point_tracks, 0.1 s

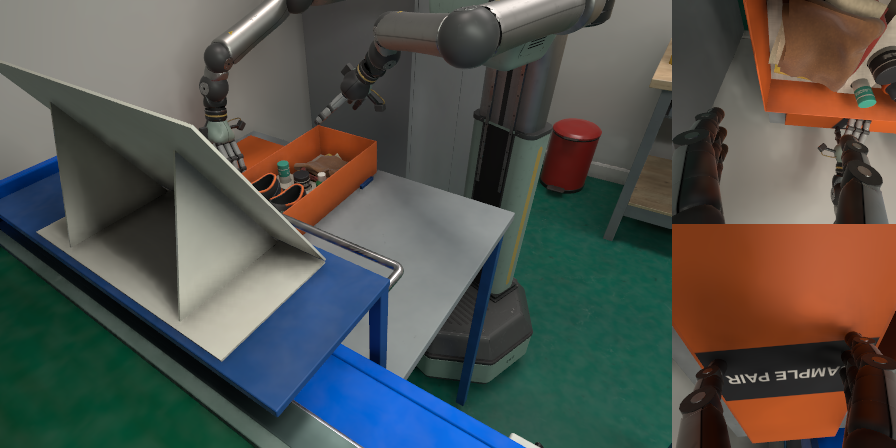R -337 -159 1316, -5 89 45, 81 30 -51, 126, tips 0 -76 144, 23 75 146, 0 74 147, -23 74 147. L 1 -319 1255, -49 37 79, -59 53 -62, 126, tips 0 76 145, 23 -74 147, 0 -74 147, -23 -74 146. Base. Camera 711, -5 -79 -61
0: (216.1, 127.6, 1.262)
1: (202.4, 162.4, 1.353)
2: (236.6, 174.4, 1.279)
3: (0.000, -0.076, 0.144)
4: (0.023, 0.075, 0.146)
5: (0.000, 0.074, 0.147)
6: (-0.023, 0.074, 0.147)
10: (358.2, 81.2, 1.160)
11: (319.3, 118.2, 1.210)
12: (350.1, 98.7, 1.300)
13: (0.000, 0.076, 0.145)
14: (0.023, -0.074, 0.147)
15: (0.000, -0.074, 0.147)
16: (-0.023, -0.074, 0.146)
base: (0.000, 0.000, 0.000)

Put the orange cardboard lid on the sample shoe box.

0: (219.5, 127.0, 1.271)
1: (205.9, 161.6, 1.363)
2: (240.0, 173.5, 1.289)
3: (0.000, -0.074, 0.145)
4: (0.023, 0.073, 0.147)
10: (358.2, 81.2, 1.160)
11: (319.3, 118.2, 1.210)
12: (350.1, 98.6, 1.300)
13: (0.000, 0.075, 0.145)
base: (0.000, 0.000, -0.001)
